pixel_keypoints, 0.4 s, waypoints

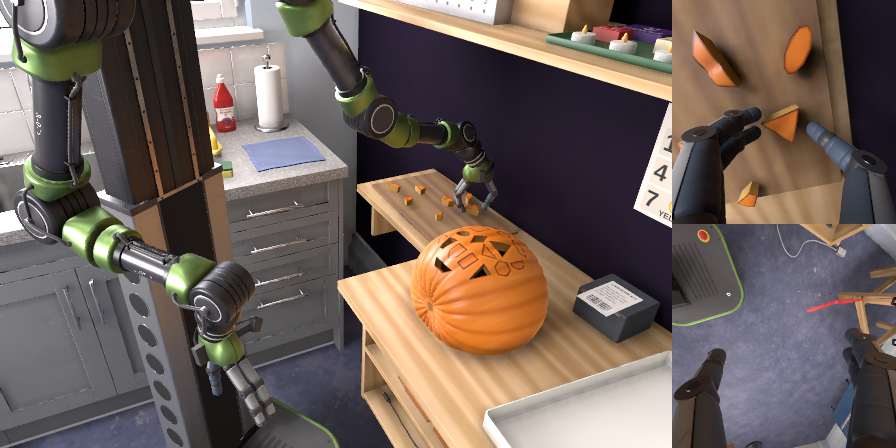R -168 306 873, 23 93 30, 71 6 -71, 126, tips 0 -75 146, 12 74 147, -12 74 147. L 418 -56 1525, 1 86 51, 100 -1 0, 50, tips 0 34 146, 12 -33 147, -12 -33 147. Base. Camera 778, -1 -86 -52

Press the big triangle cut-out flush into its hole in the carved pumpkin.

R383673500i500500500m500500500 L641419500644472500626471500t500492500i500510500m500508500 B500500500
